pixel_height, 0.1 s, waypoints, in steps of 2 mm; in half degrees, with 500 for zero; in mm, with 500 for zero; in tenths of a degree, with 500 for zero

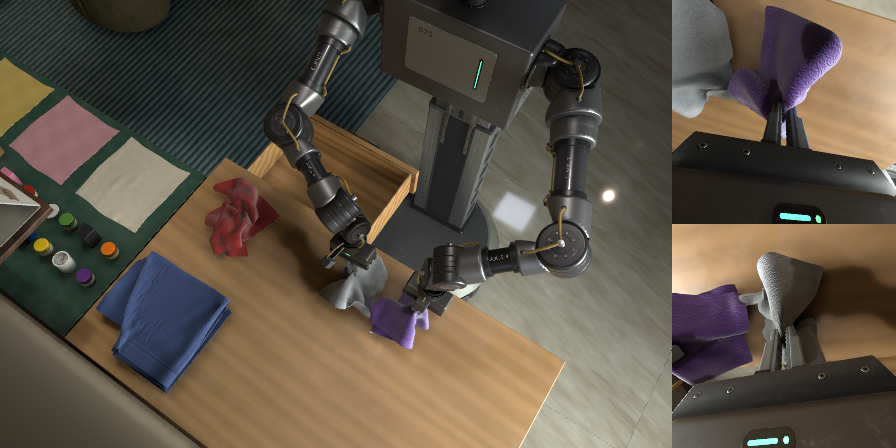R 6 1559 661, 3 99 -16, -84 11 53, 8. L 168 1558 554, -15 99 -3, 83 11 -55, 8. Base. Camera 2482, -2 89 46, 100 3 0

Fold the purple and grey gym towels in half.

R361271478500500496497 L433314478503500503497 B500500500
